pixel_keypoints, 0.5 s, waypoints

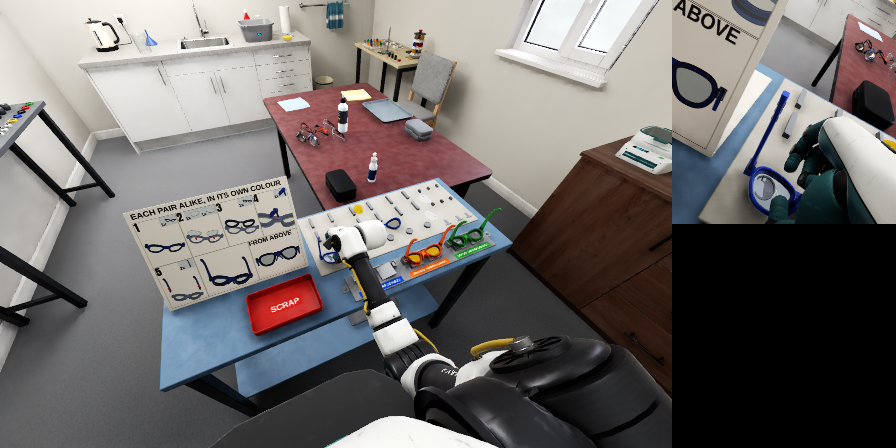R -13 97 831, -22 71 67, -41 -69 60, 14, tips 17 26 106, 18 66 107, 6 43 74, -10 40 66, -22 39 59. Base. Head -23 47. Camera 714, 0 -68 -73

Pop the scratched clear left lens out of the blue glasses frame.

R504506506497547507494540500t500501500i500501500m500500501r500500499l500500500 B500500500
